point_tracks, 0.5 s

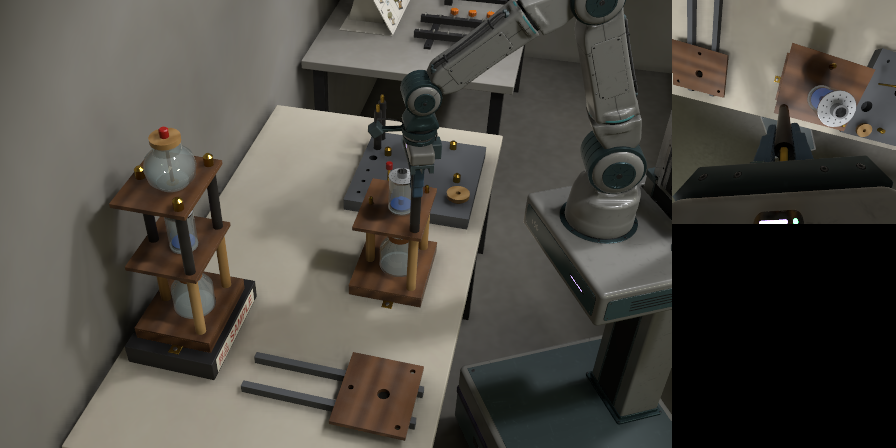R 166 -77 1706, 2 77 64, -8 -64 77, 20. Base. Camera 1325, -2 -77 -64
0: (417.8, 137.6, 1.630)
1: (416.9, 191.9, 1.691)
2: (413.8, 180.2, 1.722)
base: (0.000, 0.000, 0.000)

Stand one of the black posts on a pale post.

0: (417.6, 139.5, 1.632)
1: (416.3, 192.2, 1.697)
2: (414.0, 183.3, 1.721)
